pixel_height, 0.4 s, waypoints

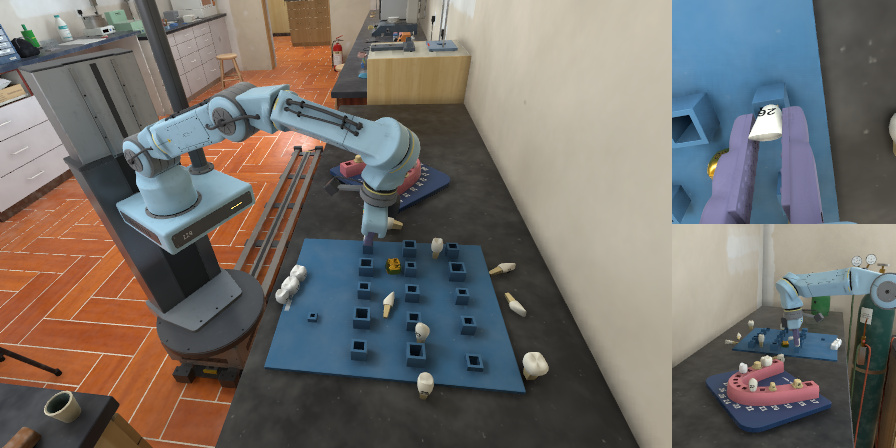R 43 440 539, -18 98 2, 12 0 99, 15. Camera 491, -4 61 79, 100 6 0

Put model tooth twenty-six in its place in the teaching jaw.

R368223073500502500485
